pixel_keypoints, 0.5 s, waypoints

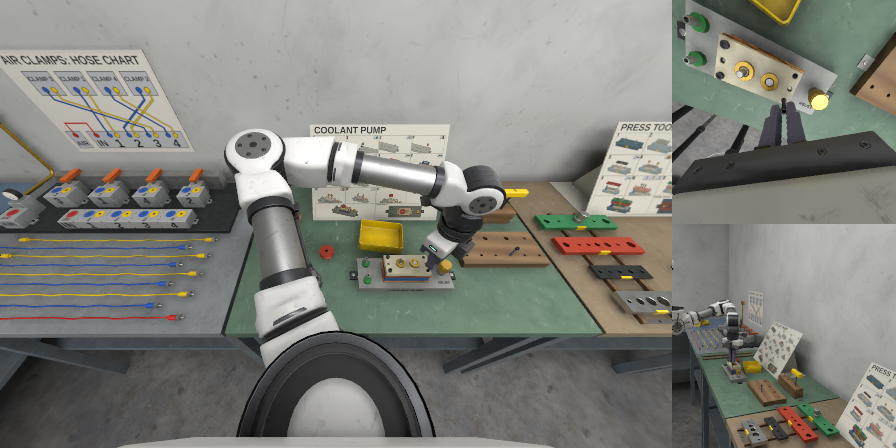R 234 93 539, 0 66 75, 80 -45 40, 9. Base. Head 0 49. Camera 572, 0 -66 -75

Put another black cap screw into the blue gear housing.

R610521542590568539594561532 B500500500
